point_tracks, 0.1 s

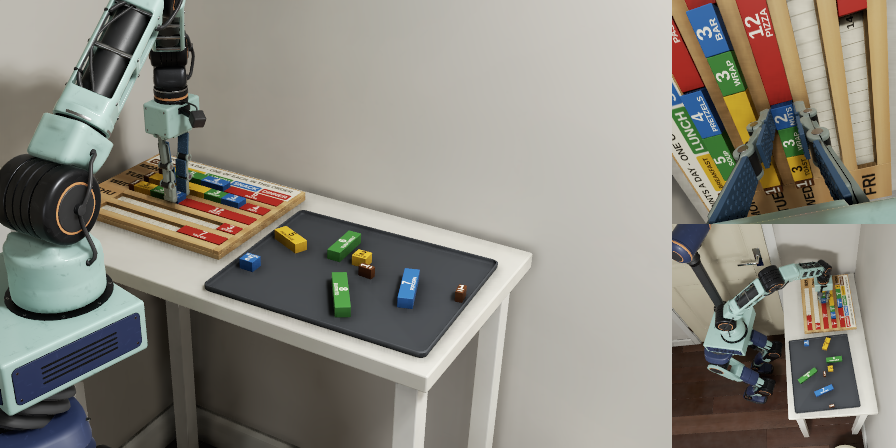R -311 -71 1863, -2 89 46, -51 38 -77, 25. Base. Camera 845, 1 -89 -46
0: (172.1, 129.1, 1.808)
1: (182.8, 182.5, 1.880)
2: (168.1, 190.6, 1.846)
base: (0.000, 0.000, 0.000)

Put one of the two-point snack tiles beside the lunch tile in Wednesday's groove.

0: (172.2, 129.5, 1.809)
1: (184.5, 182.1, 1.885)
2: (166.4, 192.0, 1.842)
